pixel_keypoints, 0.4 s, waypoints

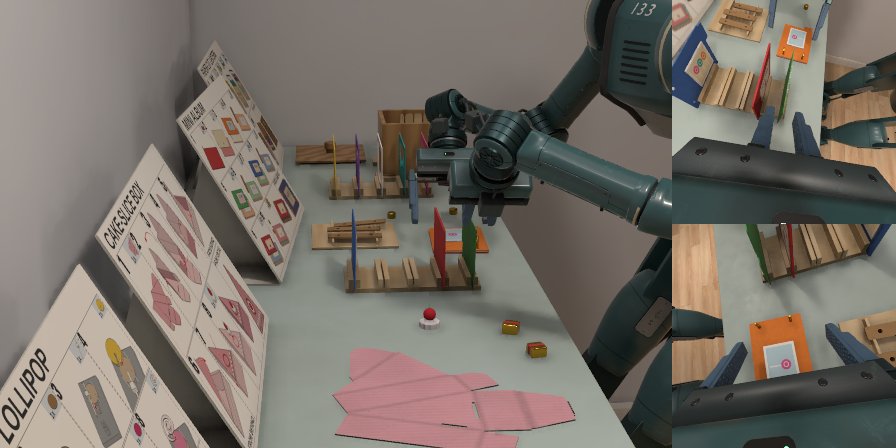R 197 -14 1928, 0 92 -39, -100 0 1, 110. L 211 -11 1649, -4 48 88, 100 1 3, 26. Base. Camera 597, -2 -96 -29

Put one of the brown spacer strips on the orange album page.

R517384507555475507481477507 L654424500 B500500500
